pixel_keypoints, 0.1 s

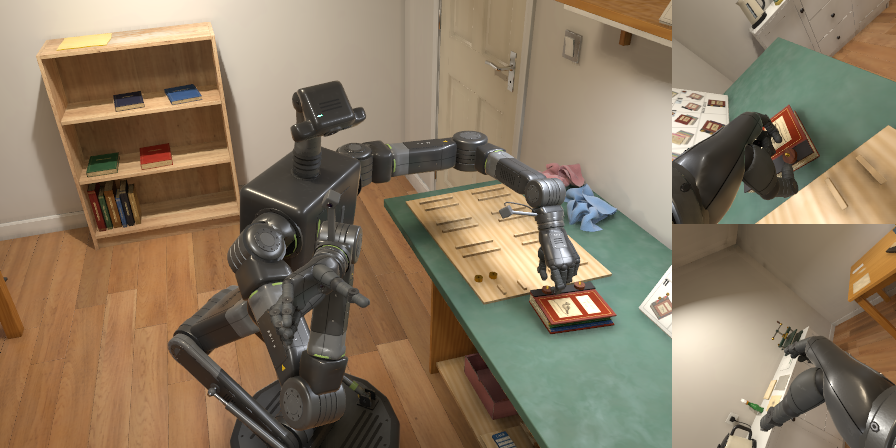R -16 127 888, 38 42 -82, -92 24 -30, 96, tips 15 -12 123, 21 106 124, 4 106 125, -13 107 122, -28 104 102. L 502 148 1458, 6 86 51, -14 -50 85, 21, tips 16 -22 107, 17 -72 107, 7 -44 74, -10 -40 66, -21 -39 59. Base. Camera 955, -6 -86 -51

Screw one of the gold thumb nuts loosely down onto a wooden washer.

R460570500524613500450648500 L718513489708571488715584492t500500500i500501500m500500500r500500500l500500500 B500500500
